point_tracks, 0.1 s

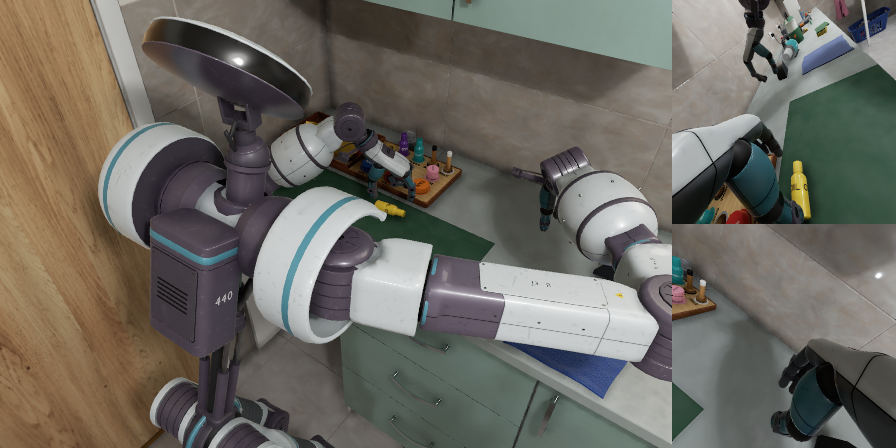R 534 -18 1331, 5 75 66, 52 -58 62, 40, tips 21 28 153, 30 88 154, 6 88 155. L 159 -83 1491, 7 70 71, -98 -10 19, 54, tips 22 -7 153, 21 -109 155, 8 -55 92. Base. Camera 1004, -5 -75 -66
0: (558.0, 177.4, 1.252)
1: (543.8, 222.8, 1.312)
2: (550.3, 209.2, 1.350)
3: (0.021, 0.028, 0.153)
4: (0.030, 0.088, 0.154)
5: (0.006, 0.088, 0.155)
10: (391.6, 160.4, 1.405)
11: (378.2, 192.3, 1.498)
12: (404.4, 194.8, 1.484)
13: (0.022, -0.007, 0.153)
14: (0.021, -0.109, 0.155)
15: (0.008, -0.055, 0.092)
base: (0.000, 0.000, 0.000)

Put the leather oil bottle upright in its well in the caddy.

0: (558.1, 177.4, 1.252)
1: (543.8, 222.8, 1.312)
2: (550.3, 209.2, 1.350)
10: (392.9, 160.2, 1.404)
11: (379.5, 193.6, 1.492)
12: (404.5, 193.7, 1.486)
13: (0.022, -0.011, 0.153)
14: (0.021, -0.105, 0.155)
15: (0.008, -0.054, 0.093)
